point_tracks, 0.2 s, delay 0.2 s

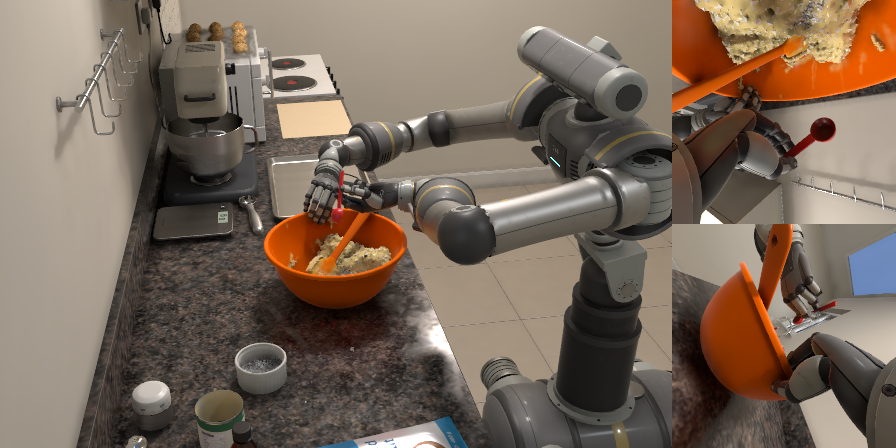R -35 -10 1637, -34 92 -20, 19 -14 -97, 0, tips 13 30 104, 18 41 105, 3 43 105, -10 47 102, -24 41 92. L 13 -63 1494, -85 -30 -43, 51 -31 -80, 7, tips 12 -29 104, 20 -49 105, 5 -49 104, -8 -36 47, -18 -35 43. Camera 1769, -3 -89 -46
0: (337.7, 168.9, 1.662)
1: (318.1, 219.2, 1.647)
2: (319.7, 217.9, 1.627)
3: (0.013, 0.030, 0.104)
4: (0.018, 0.041, 0.105)
5: (0.003, 0.043, 0.105)
6: (-0.010, 0.047, 0.102)
7: (-0.024, 0.041, 0.092)
10: (390.9, 209.7, 1.546)
11: (345.0, 188.7, 1.483)
12: (337.9, 193.5, 1.505)
13: (0.012, -0.029, 0.104)
14: (0.020, -0.049, 0.105)
15: (0.005, -0.049, 0.104)
16: (-0.008, -0.036, 0.047)
17: (-0.018, -0.035, 0.043)

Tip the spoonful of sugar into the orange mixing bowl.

0: (337.6, 168.9, 1.662)
1: (318.1, 219.3, 1.647)
2: (319.6, 217.9, 1.628)
3: (0.016, 0.040, 0.101)
4: (0.018, 0.037, 0.103)
5: (0.004, 0.039, 0.103)
6: (-0.010, 0.043, 0.101)
7: (-0.023, 0.041, 0.092)
10: (388.2, 209.2, 1.538)
11: (340.7, 190.8, 1.477)
12: (335.5, 194.1, 1.494)
13: (0.014, -0.042, 0.100)
14: (0.018, -0.042, 0.103)
15: (0.005, -0.044, 0.103)
